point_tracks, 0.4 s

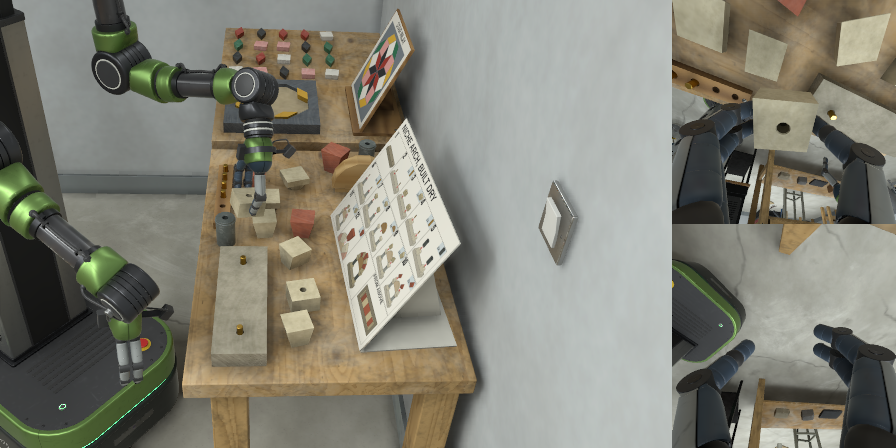R -391 259 1306, -13 83 55, 38 55 -74, 65, tips 0 -42 145, 12 40 146, -12 40 146. L -185 -53 1481, -22 80 56, 39 60 -70, 53, tips 0 34 145, 12 -35 147, -12 -35 146. Base. Camera 1772, 7 -78 -62
0: (123.5, 312.6, 1.241)
1: (122.5, 345.9, 1.338)
2: (129.7, 377.3, 1.275)
3: (0.000, -0.042, 0.145)
4: (0.012, 0.040, 0.146)
5: (-0.012, 0.040, 0.146)
10: (256.8, 149.3, 1.414)
11: (253.0, 207.9, 1.455)
12: (242.8, 188.4, 1.506)
13: (0.000, 0.034, 0.145)
14: (0.012, -0.035, 0.147)
15: (-0.012, -0.035, 0.146)
base: (0.000, 0.000, 0.000)

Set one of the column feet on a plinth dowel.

0: (123.4, 312.6, 1.241)
1: (122.4, 345.8, 1.338)
2: (129.7, 377.4, 1.275)
4: (0.012, 0.041, 0.146)
5: (-0.012, 0.041, 0.146)
10: (241.4, 190.3, 1.342)
11: (241.6, 247.6, 1.393)
12: (242.3, 229.4, 1.438)
13: (0.000, 0.019, 0.142)
14: (0.012, -0.022, 0.145)
15: (-0.012, -0.023, 0.144)
